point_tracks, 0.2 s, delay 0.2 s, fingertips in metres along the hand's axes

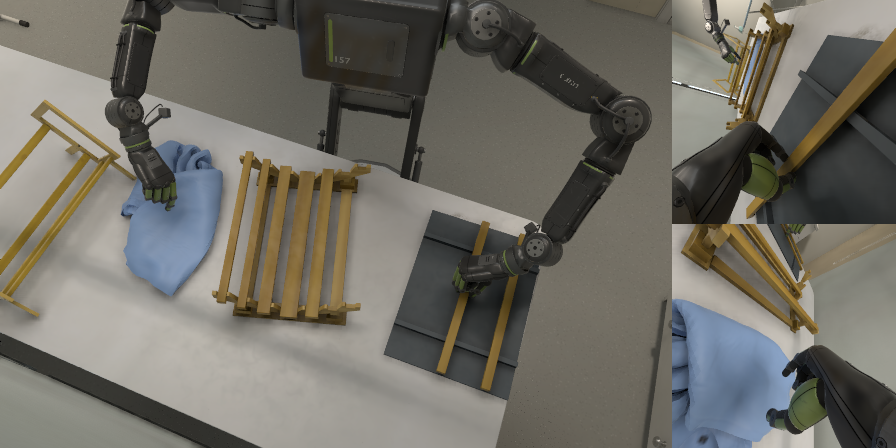R -433 -61 1327, -26 70 66, 79 55 -28, 34, tips 15 13 125, 15 80 125, 6 43 75, -10 40 67, -21 39 60. L 306 157 1287, -16 75 64, 93 33 -15, 7, tips 15 -31 124, 16 -61 125, 6 -44 72, -10 -41 65, -21 -40 58. Base. Camera 2009, -1 -44 -90
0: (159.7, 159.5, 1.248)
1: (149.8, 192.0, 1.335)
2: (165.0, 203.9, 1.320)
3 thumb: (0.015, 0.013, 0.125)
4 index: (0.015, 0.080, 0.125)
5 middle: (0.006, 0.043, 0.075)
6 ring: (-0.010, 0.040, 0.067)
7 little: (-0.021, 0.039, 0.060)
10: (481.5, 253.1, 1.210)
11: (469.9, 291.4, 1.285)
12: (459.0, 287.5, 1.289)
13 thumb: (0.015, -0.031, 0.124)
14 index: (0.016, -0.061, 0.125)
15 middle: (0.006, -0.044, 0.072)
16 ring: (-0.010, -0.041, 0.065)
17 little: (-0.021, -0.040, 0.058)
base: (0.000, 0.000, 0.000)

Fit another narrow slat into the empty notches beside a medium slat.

0: (159.7, 159.4, 1.248)
1: (149.9, 192.0, 1.335)
2: (165.0, 203.7, 1.320)
4 index: (0.015, 0.081, 0.125)
6 ring: (-0.010, 0.040, 0.066)
7 little: (-0.021, 0.040, 0.059)
10: (480.3, 249.4, 1.196)
11: (467.2, 287.8, 1.272)
12: (459.0, 284.8, 1.275)
13 thumb: (0.017, -0.048, 0.119)
14 index: (0.018, -0.045, 0.120)
15 middle: (0.006, -0.044, 0.069)
16 ring: (-0.010, -0.040, 0.061)
17 little: (-0.020, -0.040, 0.054)
